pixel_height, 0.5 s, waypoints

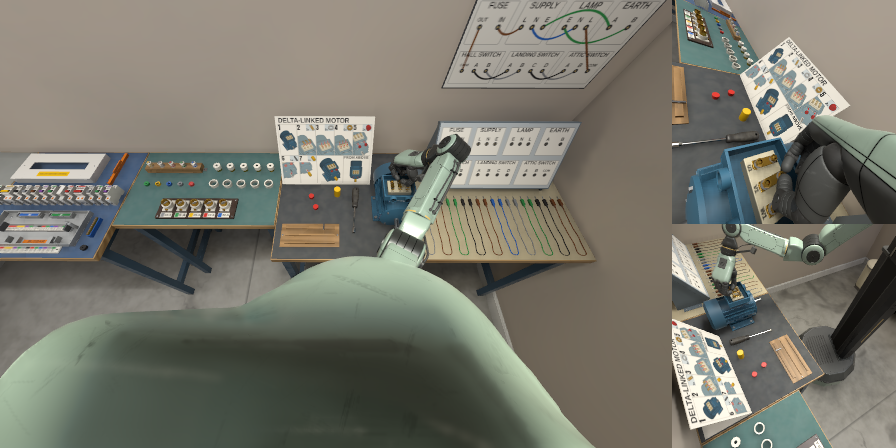R 248 723 588, 2 100 -3, -61 3 79, 0, tips 21 44 129, 25 67 131, 8 53 91, -14 49 81. Base. Camera 914, 0 88 48, 100 0 0

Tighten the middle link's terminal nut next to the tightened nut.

R399180189500500500501t490499500i509502500m500500500r500500500 B500500500
